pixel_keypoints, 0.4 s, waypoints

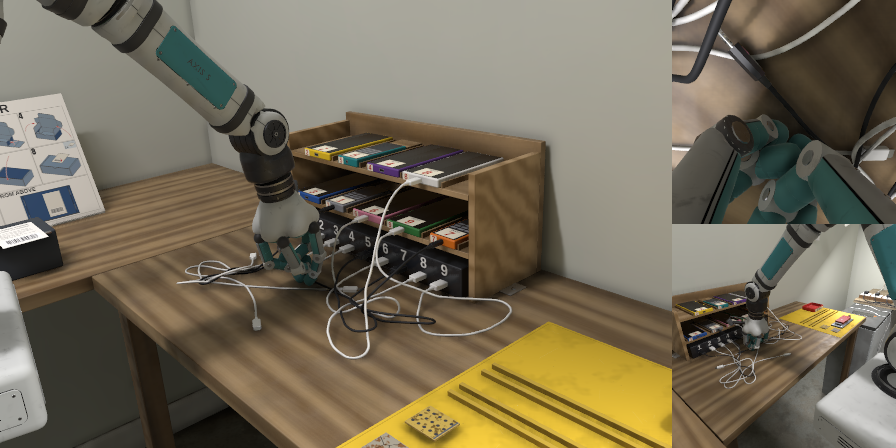R -55 86 1072, 23 88 42, 51 26 -82, 6, tips 0 -9 146, -21 7 90, 6 8 147, 13 2 114, 8 -8 116. Base. Camera 459, -7 -94 -34

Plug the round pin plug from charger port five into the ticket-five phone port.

R437491477454585480462595476t500499501i501500503m500500500r497486486l507512485 B500500500
